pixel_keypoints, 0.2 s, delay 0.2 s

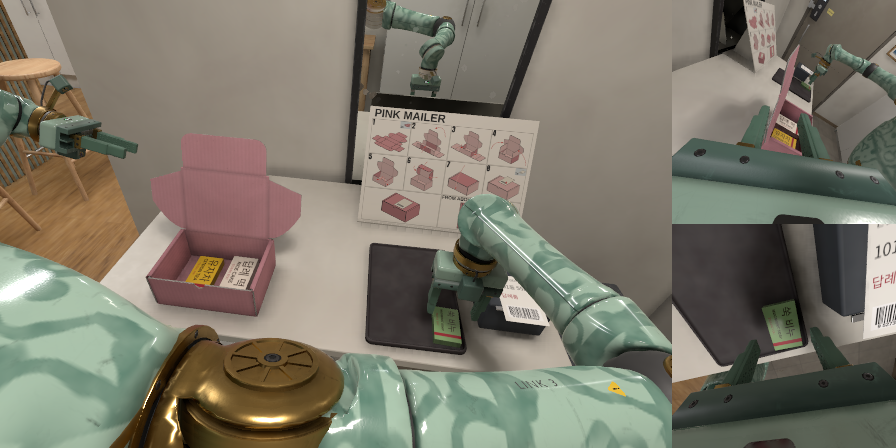R 217 158 660, -5 78 63, 98 15 -10, 69. L -418 -148 704, 94 28 18, 7 38 -92, 40. Base. Camera 597, 5 -78 -63

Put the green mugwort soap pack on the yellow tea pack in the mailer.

R629577533588634530635646530 L224358500 B500500500
